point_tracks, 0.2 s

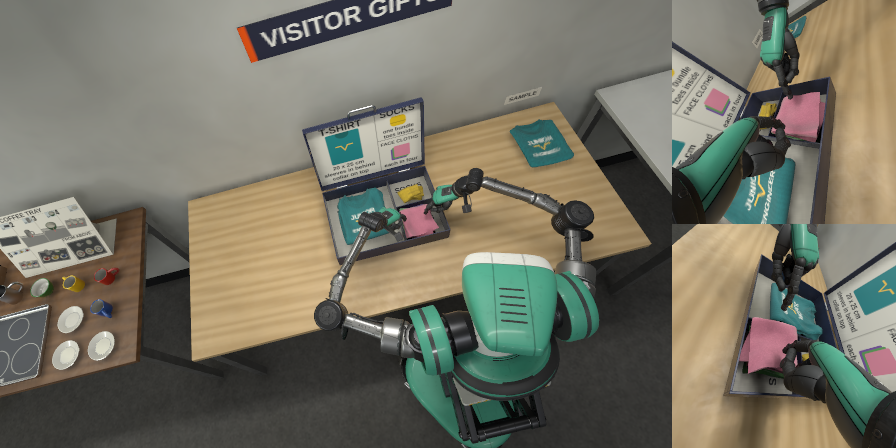R 414 -53 1498, 23 47 85, -95 -7 30, 0, tips 32 83 86, 29 110 122, 6 41 64, -10 37 59, -22 37 55. L 216 21 1472, 13 49 86, -62 72 -32, 0, tips 33 -78 95, 29 -110 121, 5 -40 63, -10 -37 59, -22 -37 54. Base. Camera 2270, -16 -46 -87
0: (441.5, 192.9, 1.396)
1: (444.0, 209.6, 1.495)
2: (438.7, 209.3, 1.501)
3: (0.032, 0.083, 0.086)
4: (0.029, 0.110, 0.122)
5: (0.006, 0.041, 0.064)
6: (-0.010, 0.037, 0.059)
7: (-0.022, 0.037, 0.055)
10: (391.3, 212.4, 1.369)
11: (390.0, 230.5, 1.469)
12: (393.0, 226.7, 1.475)
13: (0.033, -0.078, 0.095)
14: (0.029, -0.110, 0.121)
15: (0.005, -0.040, 0.063)
16: (-0.010, -0.037, 0.059)
17: (-0.022, -0.037, 0.054)
base: (0.000, 0.000, 0.000)

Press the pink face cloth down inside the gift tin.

0: (437.1, 194.8, 1.404)
1: (439.9, 211.3, 1.503)
2: (434.6, 211.0, 1.509)
5: (0.006, 0.040, 0.064)
6: (-0.010, 0.038, 0.059)
7: (-0.022, 0.038, 0.055)
10: (391.3, 212.4, 1.369)
11: (390.0, 230.5, 1.469)
12: (393.0, 226.8, 1.475)
13: (0.033, -0.079, 0.095)
14: (0.029, -0.110, 0.122)
15: (0.005, -0.041, 0.064)
16: (-0.010, -0.038, 0.058)
